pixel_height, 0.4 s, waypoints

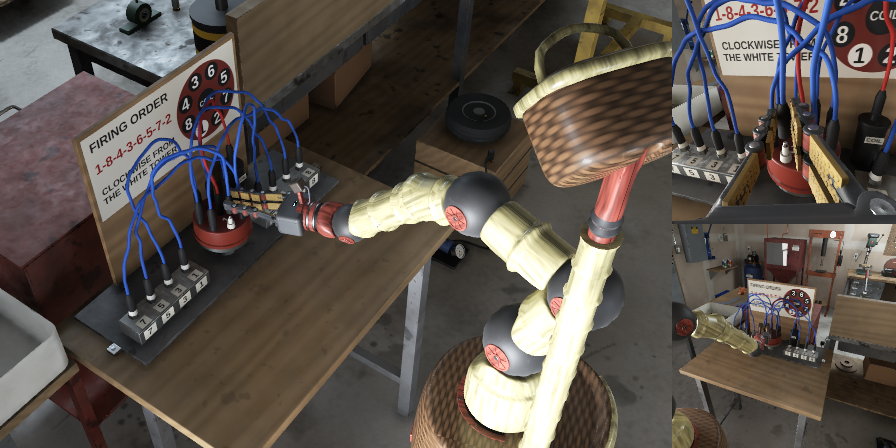R -228 1233 1320, -93 11 36, 36 0 93, 16. Base. Camera 1440, 0 70 71, 100 0 0

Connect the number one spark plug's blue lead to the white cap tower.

R234203200500500499484 B500500500
